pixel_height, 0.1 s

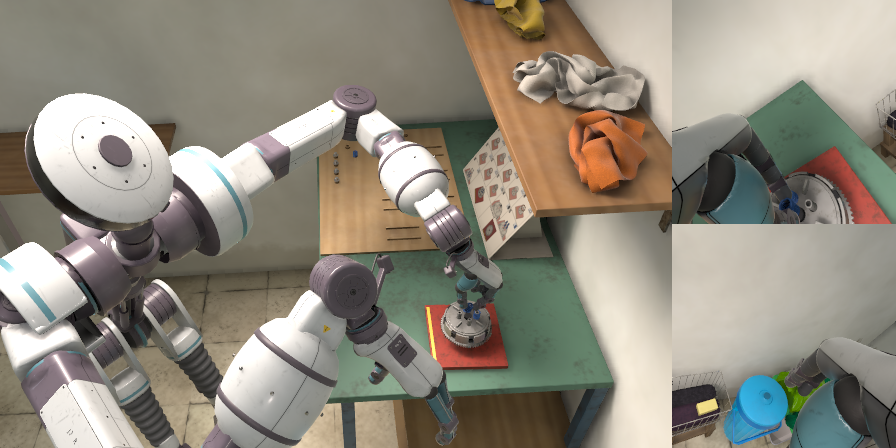R 84 893 507, 0 100 0, 75 0 -66, 119, tips 21 -14 152, 30 130 154, 6 130 155. L 285 1203 947, -18 98 -2, -98 -18 0, 2, tips 22 -42 153, 24 -73 155, 9 -55 79. Base. Camera 1351, -3 69 72, 100 4 0

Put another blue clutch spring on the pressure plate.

R409400458500500500500t500500500 L473308144499500499498t501492498i502510497m500500500 B500500500
